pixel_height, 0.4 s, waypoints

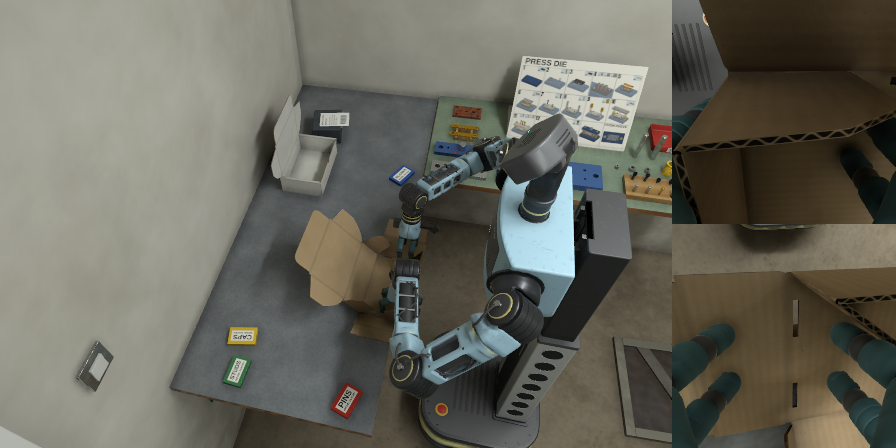R 146 1422 970, -5 98 -20, -29 -20 -94, 58, tips 18 -38 131, 19 36 131, -19 38 131, -19 -38 131. L 107 1449 772, -5 100 1, -96 -5 29, 75, tips 19 49 131, 19 -43 132, -19 -44 132, -19 48 131. Base. Camera 1462, -5 79 61, 100 6 0

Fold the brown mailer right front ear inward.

R407255041502500500503t500500500i500503500m500500500r500500500 L399309005498501495483t500494501i500504500m500504500r500491501 B500500500
